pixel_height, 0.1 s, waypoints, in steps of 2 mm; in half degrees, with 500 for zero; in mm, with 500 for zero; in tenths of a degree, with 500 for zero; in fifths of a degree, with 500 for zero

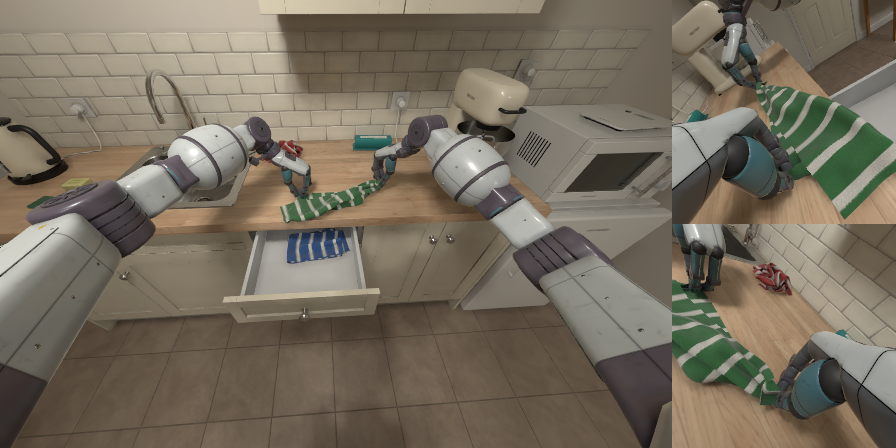R 181 490 730, 0 100 -1, -58 1 82, 0, tips 23 54 153, 30 74 154, 6 65 156. L -140 517 687, 0 100 0, -99 0 -16, 0, tips 21 -47 154, 30 -67 155, 6 -61 155. Base. Head -5 45. Camera 1448, 0 71 71, 100 0 0

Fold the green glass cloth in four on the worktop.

R382179479501499500500t500513495i500493498m501493497 L298192463500498500501t502481494i499511496m500506497 B500500500
